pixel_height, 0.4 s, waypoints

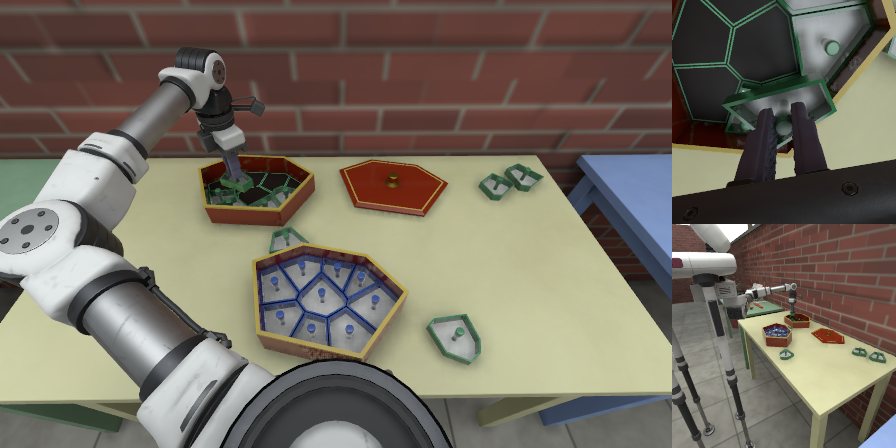R -234 452 542, 0 100 -1, 67 0 -75, 14. Base. Head 0 50. Camera 583, 0 76 65, 100 0 0

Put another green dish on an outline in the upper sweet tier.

R290154122500490499486 B500500500
